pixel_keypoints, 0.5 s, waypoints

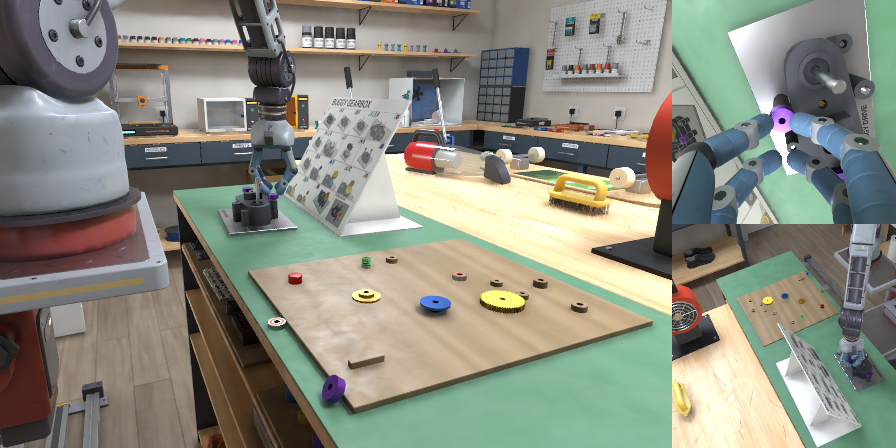R -140 -84 1085, -4 94 35, -100 -2 -6, 13, tips 18 -16 146, 18 13 147, -18 10 147, -18 -10 147. Base. Camera 289, 0 -96 -27

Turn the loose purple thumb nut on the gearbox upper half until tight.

R438364495445447485441444502t500500500i500493500m500495500r500505500 B500500500
